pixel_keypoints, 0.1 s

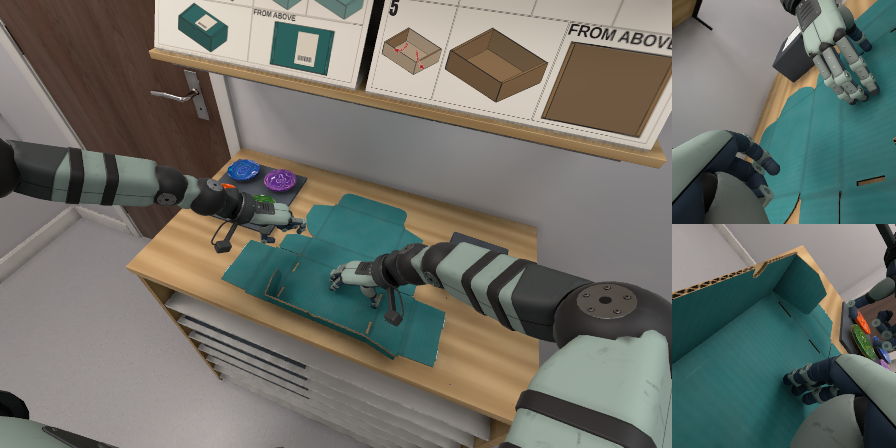R 38 152 709, -4 64 77, -89 -37 26, 81, tips 13 -8 102, 18 89 104, 3 90 105, -11 90 102. L -111 31 747, 19 58 79, -95 31 1, 33, tips 13 -8 92, 12 -71 93, 5 -37 62, -9 -34 56. Base. Camera 645, 2 -66 -75

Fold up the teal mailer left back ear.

R521566517538627511497598513t499502500m500499502 L440465555444515550462504558t500500501i501500500m500501500r500500500 B500500500
